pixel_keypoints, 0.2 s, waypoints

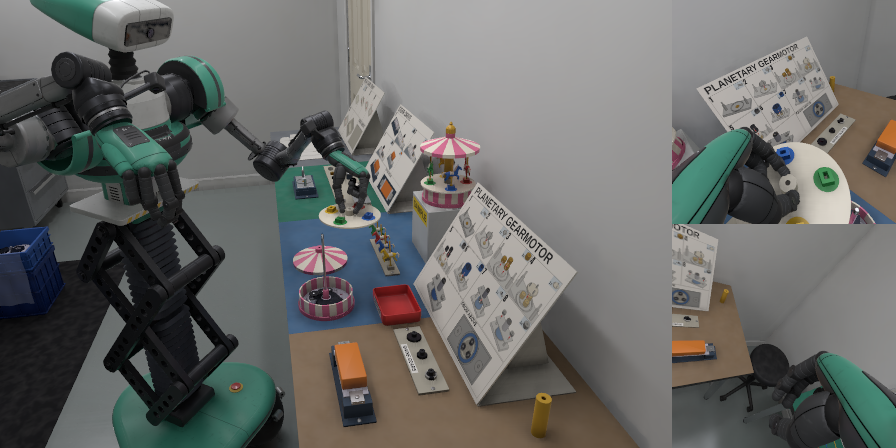R -257 -15 763, 3 90 43, 79 24 -56, 13, tips 15 33 124, 24 61 126, 6 61 125, -10 40 66, -21 39 60. L 31 -37 1205, -9 100 1, -95 -9 31, 7, tips 16 -33 124, 16 -64 125, 7 -45 63, -10 -42 56, -22 -42 51. Base. Camera 1512, -4 -90 -43

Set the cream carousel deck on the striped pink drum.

R310365500320480499331486502t500500500m500500500r500499499l500501499 L506405485497482484505483486t502484495i502516495m500500500r500500500l501500500 B500500500
